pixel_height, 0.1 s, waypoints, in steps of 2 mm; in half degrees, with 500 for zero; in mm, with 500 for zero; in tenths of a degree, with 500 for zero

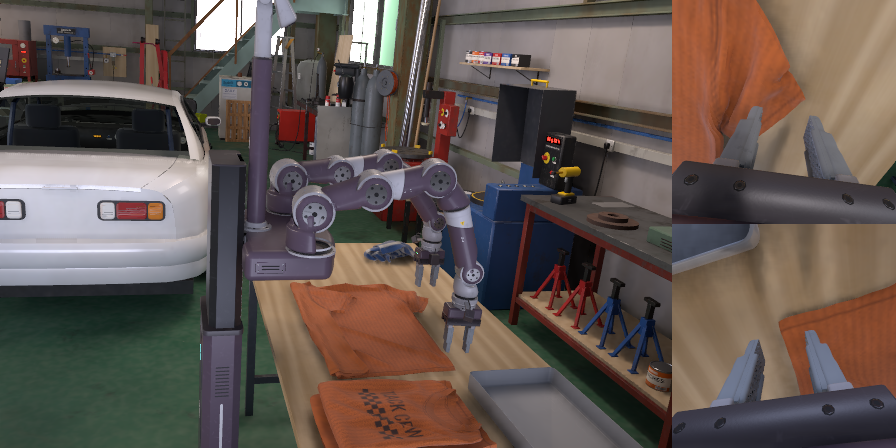R 387 763 1564, -3 100 -1, -99 -3 -14, 45. L 366 758 2038, -3 100 -2, 95 4 31, 46. Base. Camera 1654, 2 27 96, 100 -7 0

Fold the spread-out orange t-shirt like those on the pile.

R451351435500491500500 L426286438500507500500 B500500500
